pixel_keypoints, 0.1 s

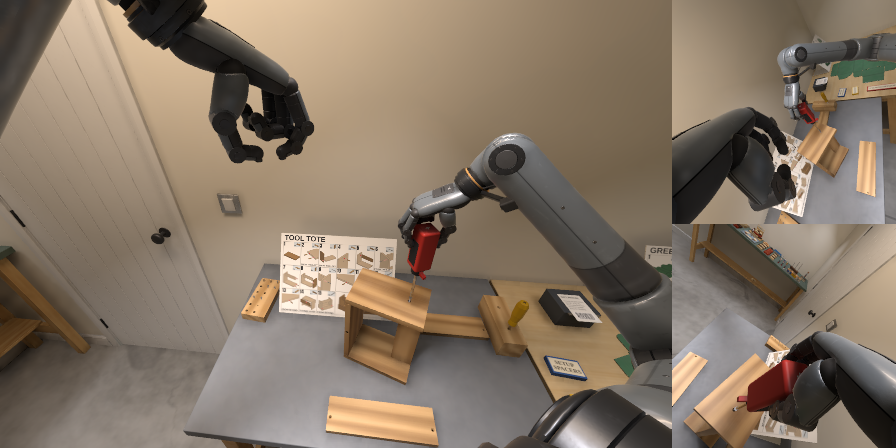R 191 37 554, 2 81 59, -97 -14 22, 37, tips 14 20 123, 26 73 124, 6 74 124, -14 43 57. L -79 -77 303, 0 83 56, -78 35 -52, 5, tips 17 -32 107, 25 -61 109, 6 -44 74, -13 -40 66. Base. Head -29 34. Camera 816, 0 -83 -56

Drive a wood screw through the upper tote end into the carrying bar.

R597457515596530515576526509t507542483i498475492m500479492r500500500 L415216510423405504444398511t500500500i500500500m500500500r500500500 B500500500
